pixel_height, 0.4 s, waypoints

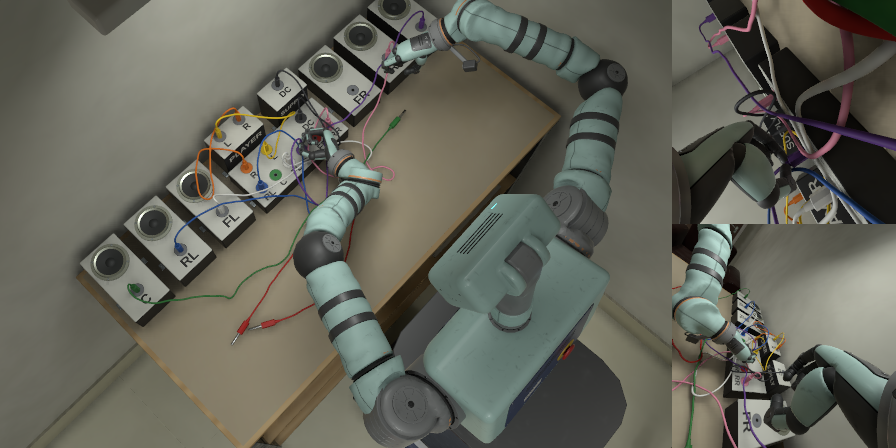R 129 1189 766, -26 97 -4, -96 -26 -14, 12, tips 14 22 91, 14 57 91, 6 37 62. L -90 1340 681, -94 28 18, -18 5 -98, 0, tips 12 -32 90, 16 -44 92, 6 -38 53. Base. Camera 1421, 0 94 34, 100 0 0

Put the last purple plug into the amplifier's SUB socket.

R396072231500500500501t500500500i500501500m500500500 L297141080500500500515t503513502i498485499m500501507 B500500500
